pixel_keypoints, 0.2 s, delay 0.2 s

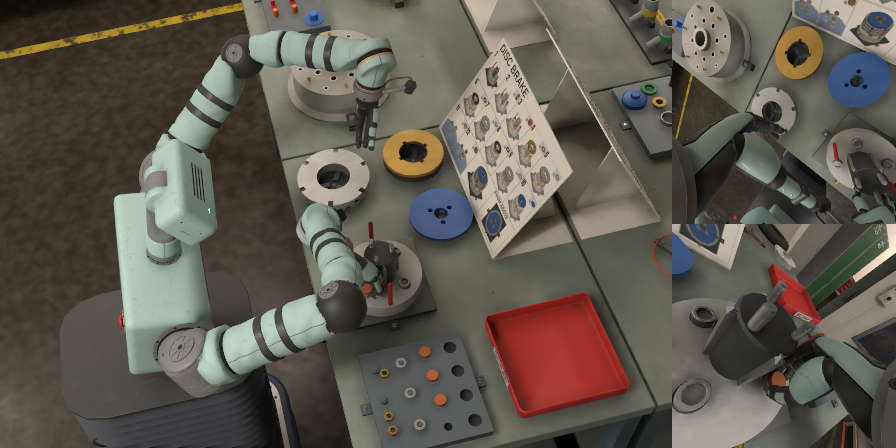R 66 136 1880, 7 59 80, 85 39 -36, 17, tips 13 25 104, 18 55 105, 4 55 105. L 66 -168 1856, -5 99 13, 14 14 -98, 81, tips 13 11 103, 18 -89 104, 3 -90 105. Base. Camera 2545, -7 -59 -80

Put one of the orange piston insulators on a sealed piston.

R527545499520585499538597498t500497500i500503500m500503500 L533296500534383500526379500i500500500m500500500 B500500500
